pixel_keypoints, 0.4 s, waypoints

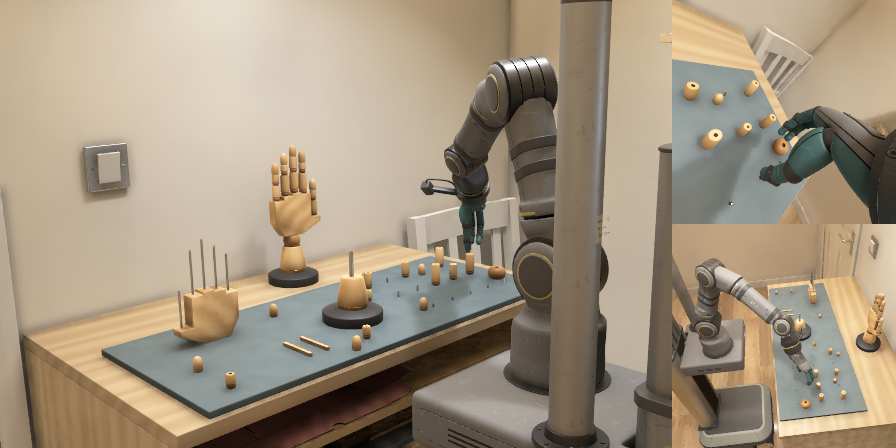R 272 37 1552, 3 98 21, 39 -20 90, 50, tips 13 8 105, 20 70 105, 6 71 105. Base. Camera 474, -3 -98 -21

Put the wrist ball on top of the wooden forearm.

R657453531647544533665532528t500500500i500500500m500500500 B500500500
